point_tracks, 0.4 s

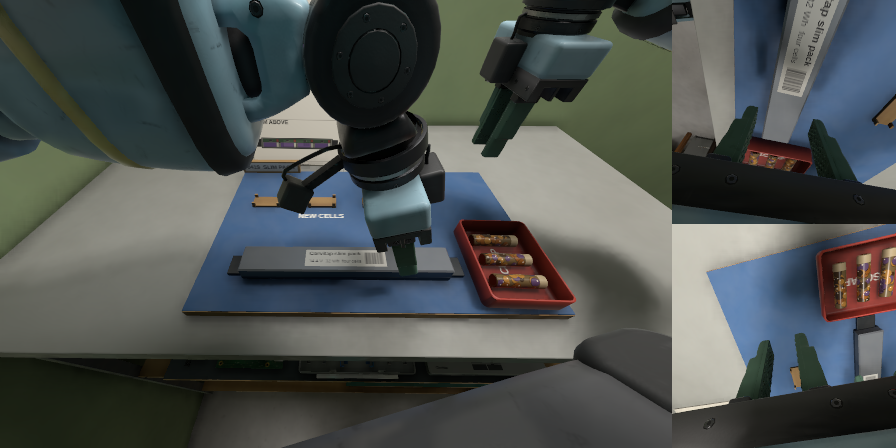R 215 -117 317, 0 65 76, -1 76 -65, 24. L 83 26 282, 33 63 71, 1 -75 66, 54. Base. Head -13 49. Camera 303, 0 -66 -75
0: (548.4, 29.7, 0.226)
1: (480.5, 132.9, 0.331)
2: (494.0, 149.0, 0.302)
10: (385.0, 166.6, 0.197)
11: (396.0, 221.2, 0.306)
12: (407.1, 269.6, 0.257)
base: (0.000, 0.000, 0.000)
head: (-0.220, 0.851)

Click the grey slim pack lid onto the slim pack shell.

0: (548.5, 29.4, 0.225)
1: (480.5, 132.8, 0.331)
2: (494.1, 149.0, 0.302)
10: (326.2, 95.7, 0.153)
11: (363.5, 189.1, 0.262)
12: (369.3, 240.0, 0.213)
